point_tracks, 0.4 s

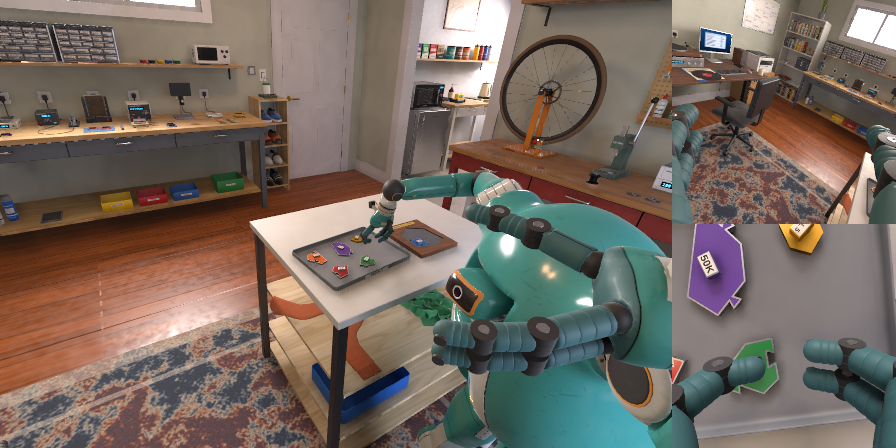R 135 62 1262, -21 72 66, 84 -22 50, 26, tips 0 -22 129, 12 21 130, -12 21 131. L 109 35 280, -91 -17 39, 41 -60 69, 126, tips 0 75 145, 12 -74 147, -12 -74 147. Base. Camera 693, 5 -89 -45
0: (382.0, 215.8, 1.183)
1: (367.1, 241.6, 1.251)
2: (377.1, 238.6, 1.274)
3: (0.000, -0.022, 0.129)
4: (0.012, 0.021, 0.130)
5: (-0.012, 0.021, 0.131)
10: (659.7, 305.4, 0.233)
11: (480.9, 213.8, 0.330)
12: (455.1, 343.3, 0.230)
13: (0.000, 0.075, 0.145)
14: (0.012, -0.074, 0.147)
15: (-0.012, -0.074, 0.147)
base: (0.000, 0.000, 0.000)

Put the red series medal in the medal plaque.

0: (360.3, 221.5, 1.145)
1: (352.3, 253.4, 1.194)
2: (356.3, 246.1, 1.231)
10: (659.4, 305.6, 0.233)
11: (480.8, 213.9, 0.330)
12: (454.8, 343.3, 0.230)
